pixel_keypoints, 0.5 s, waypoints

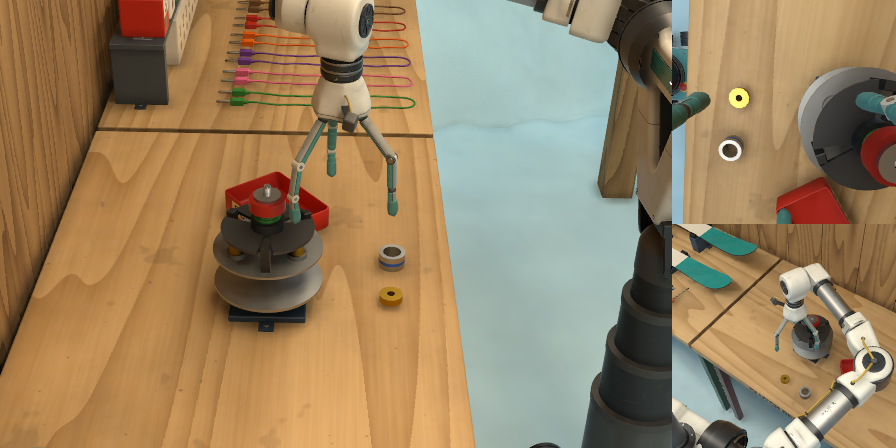R 5 -40 1684, -1 84 55, -93 -21 30, 152, tips 0 -83 200, 71 41 200, -71 41 200. Camera 1082, 2 -84 -55

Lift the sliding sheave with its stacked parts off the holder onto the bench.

R433368504488502494382444513t500487500i512508500m488507500
